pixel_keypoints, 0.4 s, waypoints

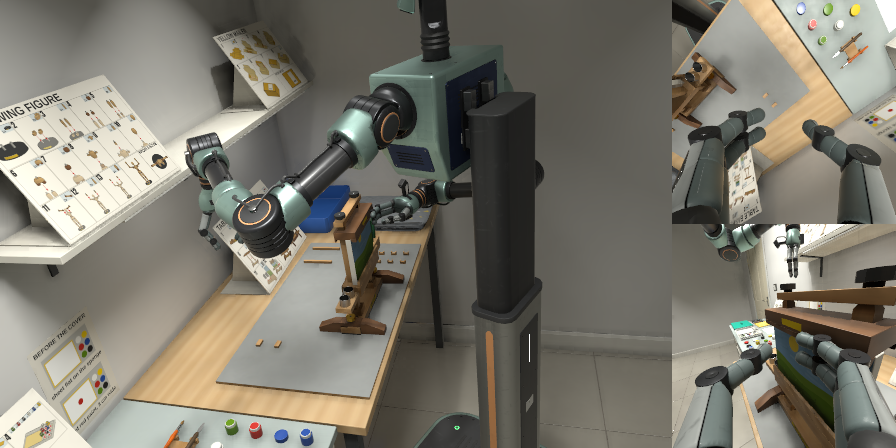R 132 -14 1640, -73 39 -56, -66 -20 72, 25, tips 0 -21 145, 12 21 147, -12 20 146. L -267 40 1365, 14 89 42, -87 32 -38, 41, tips 0 29 145, 12 -29 147, -12 -28 146. Base. Camera 992, -15 -89 -42

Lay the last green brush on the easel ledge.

R583471486566498480549490491t500492500i500517499m500508500 L380456501378529500404516502t500500500i500500500m500500500 B500500500
